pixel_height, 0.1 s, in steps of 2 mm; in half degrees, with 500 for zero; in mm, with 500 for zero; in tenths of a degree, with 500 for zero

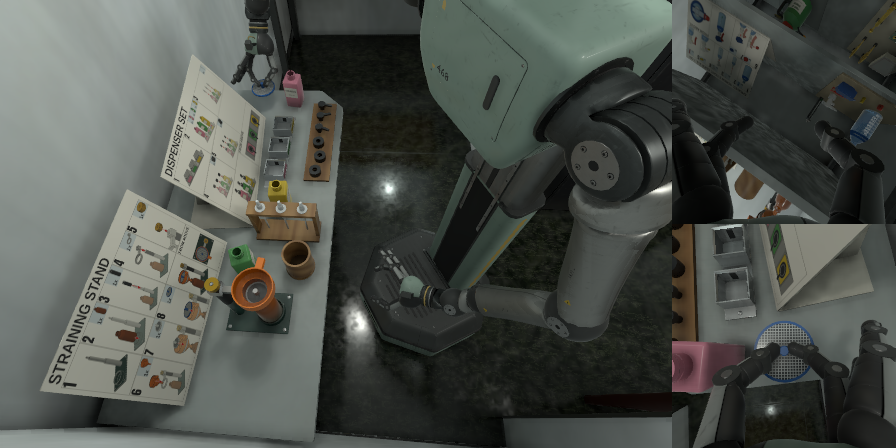R -295 856 993, -8 84 -54, -99 -1 13, 7, tips 0 -13 144, 23 89 140, 0 11 146, -23 89 140. L 64 1090 365, -85 38 37, -14 50 -85, 71, tips 0 46 145, 23 -102 129, 0 -43 147, -23 -102 129. Base. Camera 1794, -5 88 47, 100 6 0

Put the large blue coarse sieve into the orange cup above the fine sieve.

R257069494501495500493t500514494i500498502m500479490r500499500 L376283352500500500501t500500500i500500500m500500500r500500500 B500500500
